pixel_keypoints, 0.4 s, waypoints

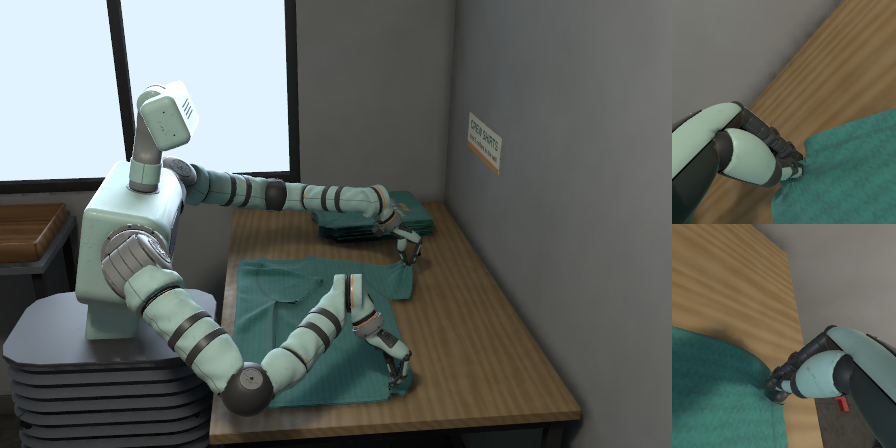R 118 313 1398, 1 92 39, 87 18 -45, 0, tips 11 44 103, 18 38 104, 3 37 105. L 195 104 1850, 1 92 38, -100 4 -9, 0, tips 12 -32 105, 18 -41 105, 3 -40 106. Base. Camera 856, 0 -92 -38

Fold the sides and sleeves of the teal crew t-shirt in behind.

R559651500553726500562730500t507533477i496477486m501489492 L573492499568554499575554499t507461475i496525484m502515490
